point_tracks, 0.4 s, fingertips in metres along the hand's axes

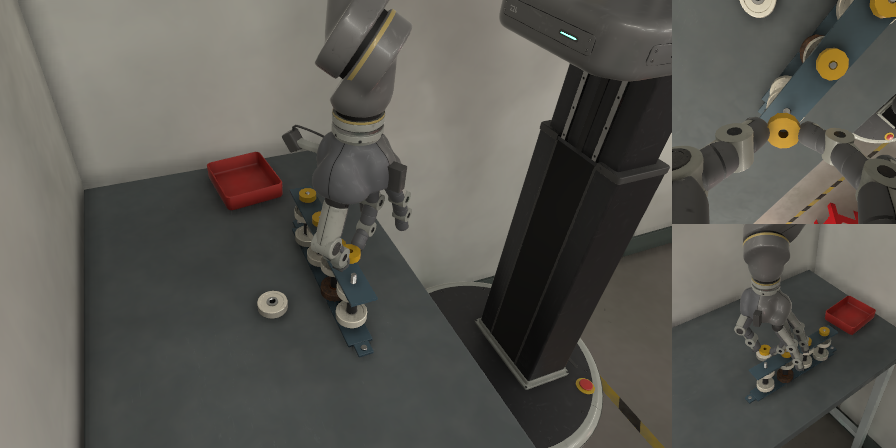R 20 31 696, -3 77 63, 56 -52 65, 22, tips 0 -24 175, 30 95 176, 0 21 177, -30 95 176. Base. Camera 629, 2 -77 -63
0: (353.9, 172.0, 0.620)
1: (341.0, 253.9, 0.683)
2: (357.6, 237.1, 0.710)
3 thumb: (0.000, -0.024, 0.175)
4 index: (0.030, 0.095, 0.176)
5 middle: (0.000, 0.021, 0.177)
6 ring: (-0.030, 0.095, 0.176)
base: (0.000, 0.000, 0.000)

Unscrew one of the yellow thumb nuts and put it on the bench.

0: (315.4, 174.7, 0.614)
1: (305.3, 249.7, 0.688)
2: (325.0, 247.0, 0.693)
3 thumb: (0.000, -0.013, 0.172)
4 index: (0.030, 0.094, 0.176)
5 middle: (0.000, 0.005, 0.171)
base: (0.000, 0.000, 0.001)
